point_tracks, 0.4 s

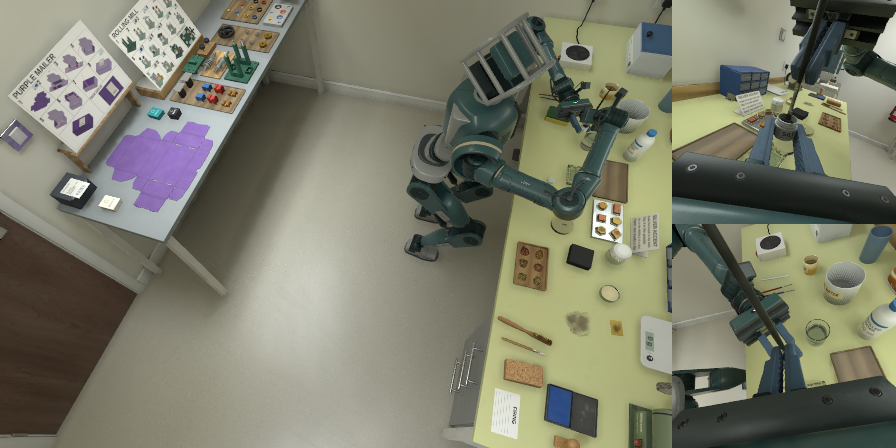R 912 -377 1403, 29 -26 92, 94 24 -23, 5. L 923 -355 1475, 12 90 -42, -99 14 2, 24. Base. Camera 2184, -8 -47 -88
0: (602.9, 117.2, 1.293)
1: (587.9, 116.1, 1.406)
2: (595.5, 117.4, 1.400)
10: (570.3, 103.0, 1.525)
11: (576.2, 128.6, 1.475)
12: (588.1, 126.9, 1.474)
base: (0.000, 0.000, 0.000)

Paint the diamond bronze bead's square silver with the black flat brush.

0: (601.8, 119.5, 1.301)
1: (587.6, 118.4, 1.414)
2: (593.8, 119.4, 1.409)
10: (570.3, 103.0, 1.525)
11: (579.4, 128.2, 1.475)
12: (584.8, 127.4, 1.475)
